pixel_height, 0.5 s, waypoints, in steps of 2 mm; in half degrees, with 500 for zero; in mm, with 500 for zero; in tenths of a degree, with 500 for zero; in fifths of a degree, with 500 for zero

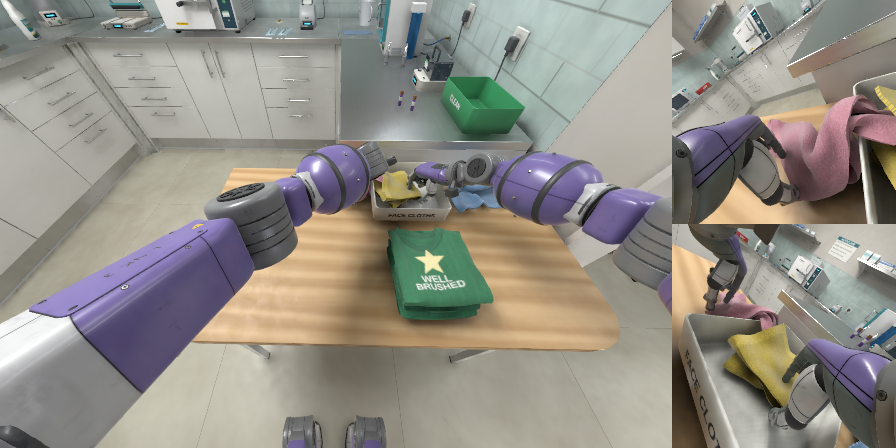R 246 482 503, -8 99 15, -50 -17 85, 26, tips 15 18 124, 15 75 125, 6 44 74, -10 40 66. L 13 483 501, -3 100 4, 61 5 -79, 27, tips 15 -17 125, 15 -75 126, 6 -43 74, -10 -40 66. Base. Head 0 52. Camera 1309, 0 78 62, 100 0 0

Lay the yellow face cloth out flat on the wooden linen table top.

R415192413500500500500t500500500i500500499m500500500r500500499 L339194410500500500501t500499500i500501500m500500500r500500500 B500500500
